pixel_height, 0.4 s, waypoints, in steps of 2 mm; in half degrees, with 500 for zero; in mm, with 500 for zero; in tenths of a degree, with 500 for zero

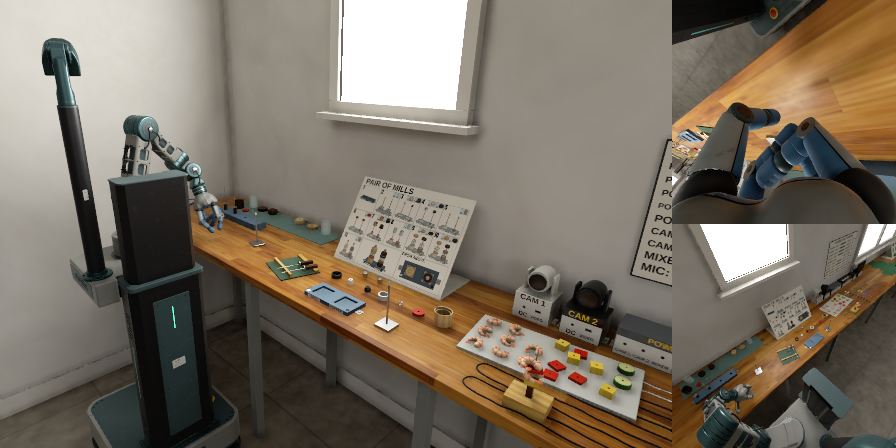R -513 636 1750, 40 89 -23, 51 -1 86, 21, tips 0 -20 157, -23 0 98, 0 20 158, 14 0 132. Base. Camera 1558, 1 33 94, 100 -2 0

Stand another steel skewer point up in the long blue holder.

R227236461517551517501t500500500i499500501r503500498 B500500500
